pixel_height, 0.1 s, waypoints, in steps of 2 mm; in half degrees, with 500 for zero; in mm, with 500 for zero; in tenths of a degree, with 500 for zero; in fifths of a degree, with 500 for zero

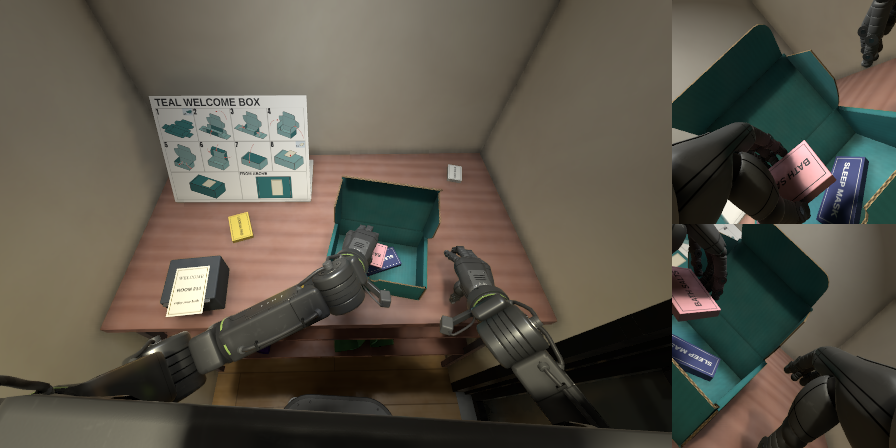R 247 561 263, 1 93 37, 3 -37 93, 81, tips 12 -10 103, 18 89 104, 3 89 106, -10 90 102, -23 85 87. L 71 562 323, 13 93 33, -34 36 -87, 51, tips 13 -10 105, 17 -77 107, 3 -69 105, -10 -70 102, -22 -69 93. Base. Head 3 54. Camera 1504, 0 81 58, 100 0 0

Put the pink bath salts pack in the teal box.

R455274471500500500499t500500500i500499500m500500500r500500500l500502499 L369250469500500500485t499489499i500500500m501508499r500501500l499497499 B500500500
